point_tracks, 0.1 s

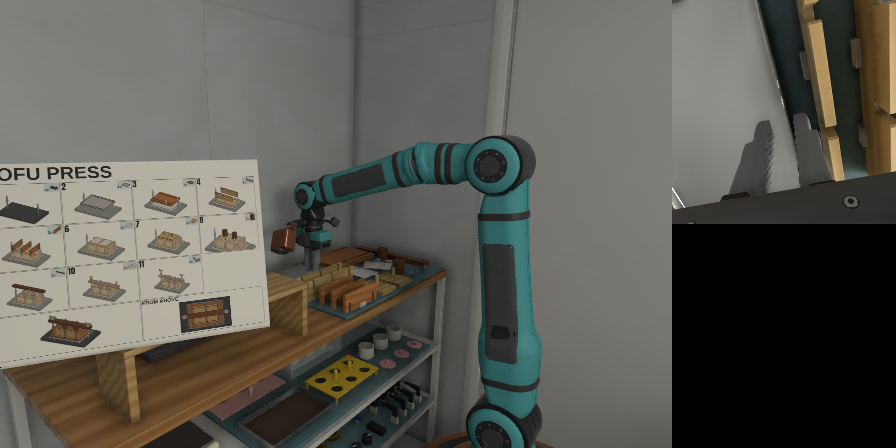R -72 133 1335, -1 97 23, 76 15 -63, 18. Base. Camera 489, 1 -98 -22
0: (311.2, 228.5, 1.308)
1: (306.8, 265.6, 1.346)
2: (315.9, 268.2, 1.323)
base: (0.000, 0.000, 0.000)

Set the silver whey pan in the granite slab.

0: (311.4, 237.0, 1.314)
1: (307.0, 273.6, 1.353)
2: (316.1, 276.4, 1.329)
